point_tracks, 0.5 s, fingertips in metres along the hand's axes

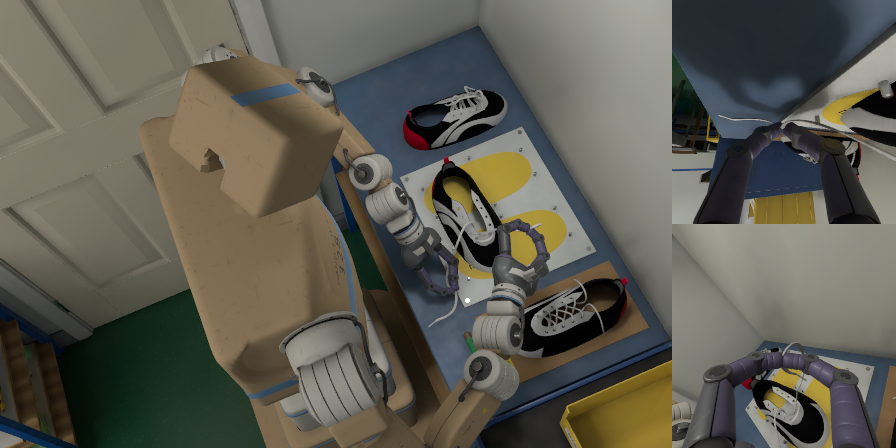R 356 3 1508, 35 -79 51, 80 53 27, 0, tips 0 -7 130, 0 5 131. L 240 131 1713, 59 73 34, 70 -68 24, 0, tips 0 6 147, 0 -6 148. Base. Camera 1660, -12 -41 -90
0: (513.0, 278.2, 1.446)
1: (524.5, 221.8, 1.505)
2: (532.6, 227.6, 1.510)
3 thumb: (0.000, -0.007, 0.130)
4 index: (0.000, 0.005, 0.131)
10: (418.3, 244.4, 1.671)
11: (453.2, 282.6, 1.715)
12: (446.9, 289.2, 1.710)
13 thumb: (0.000, 0.006, 0.147)
14 index: (0.000, -0.006, 0.148)
base: (0.000, 0.000, 0.000)

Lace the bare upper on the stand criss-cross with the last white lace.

0: (513.2, 278.2, 1.446)
1: (524.7, 221.8, 1.505)
2: (532.8, 227.7, 1.510)
3 thumb: (0.000, -0.001, 0.126)
4 index: (0.000, -0.005, 0.125)
10: (416.9, 245.5, 1.667)
11: (457.6, 277.0, 1.715)
12: (443.3, 293.9, 1.702)
13 thumb: (0.000, 0.022, 0.146)
14 index: (0.000, -0.022, 0.147)
